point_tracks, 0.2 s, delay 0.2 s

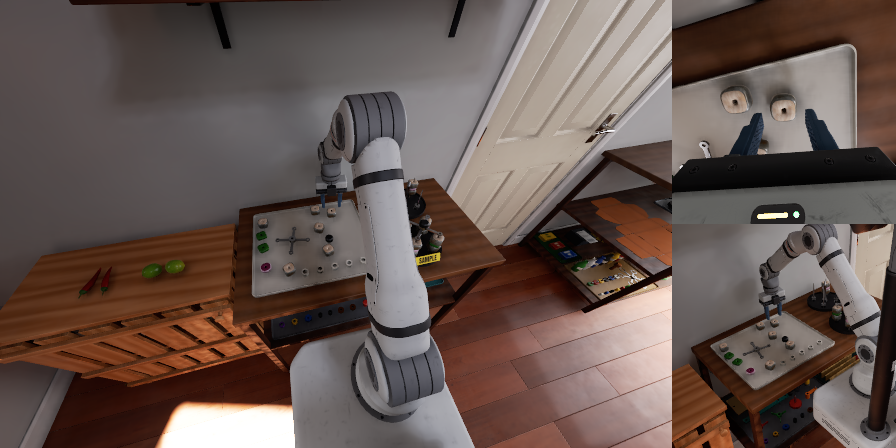R -18 -79 882, 0 67 75, 100 -6 6, 51. Base. Camera 1527, 0 -67 -74
0: (329.9, 178.1, 0.792)
1: (321.4, 203.5, 0.880)
2: (339.4, 202.4, 0.884)
base: (0.000, 0.000, 0.000)

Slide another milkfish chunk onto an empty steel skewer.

0: (330.0, 181.9, 0.805)
1: (322.3, 206.6, 0.892)
2: (338.6, 205.8, 0.896)
